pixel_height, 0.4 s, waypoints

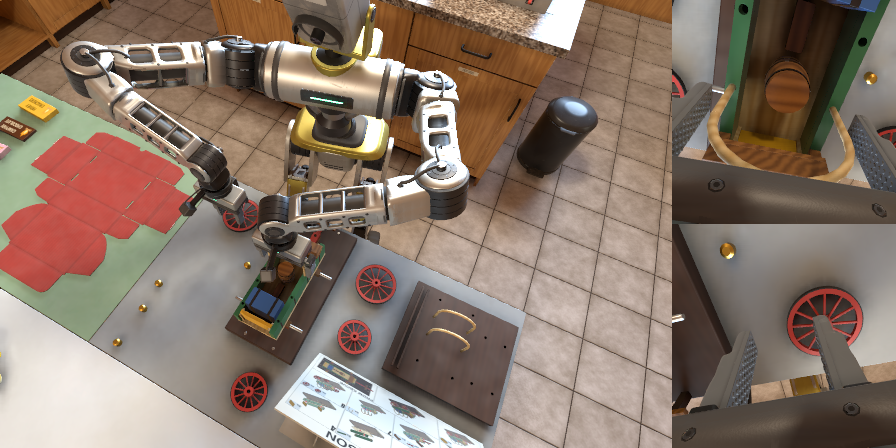R -247 819 468, 0 100 0, -89 0 45, 46. L -94 781 325, 0 100 0, -91 0 42, 108. Base. Camera 953, 2 88 48, 100 -2 0

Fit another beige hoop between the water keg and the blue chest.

R230214133500500500501 L286248245 B500500500
